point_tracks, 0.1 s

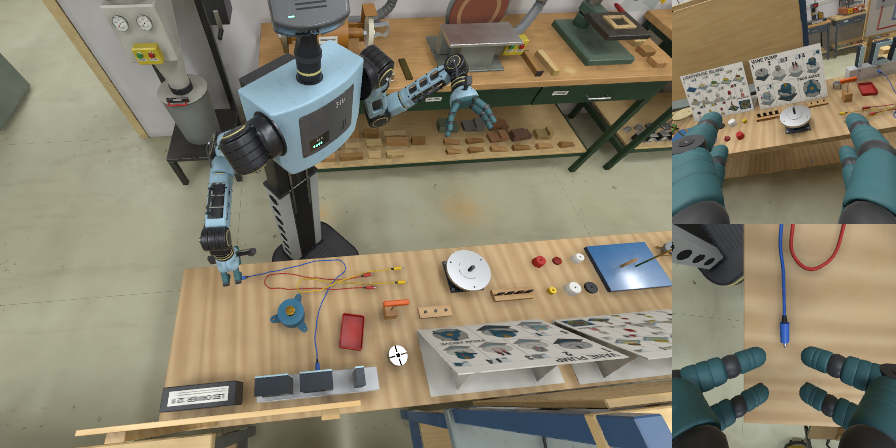R -343 161 1039, -4 54 84, 23 82 -52, 26, tips 19 -21 109, 19 21 109, -19 21 109, -19 -21 109. L 432 -316 990, 11 97 -21, -98 15 15, 112, tips 19 66 131, 19 -66 131, -19 -66 131, -19 66 131. Base. Camera 1051, 1 -51 -86
0: (224.7, 254.4, 0.938)
1: (233.4, 264.4, 1.051)
2: (234.2, 276.7, 1.027)
3: (0.019, -0.021, 0.109)
4: (0.019, 0.021, 0.109)
5: (-0.019, 0.021, 0.109)
6: (-0.019, -0.021, 0.109)
10: (461.3, 92.5, 1.015)
11: (447.6, 129.3, 1.000)
12: (490.2, 121.3, 0.980)
13: (0.019, 0.066, 0.131)
14: (0.019, -0.066, 0.131)
15: (-0.019, -0.066, 0.131)
16: (-0.019, 0.066, 0.131)
base: (0.000, 0.000, 0.000)

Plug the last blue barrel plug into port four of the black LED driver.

0: (224.4, 254.4, 0.942)
1: (233.1, 264.4, 1.055)
2: (233.7, 276.7, 1.030)
3: (0.019, -0.022, 0.109)
6: (-0.019, -0.022, 0.109)
10: (461.2, 92.6, 1.014)
11: (447.5, 129.5, 1.000)
12: (490.1, 121.5, 0.979)
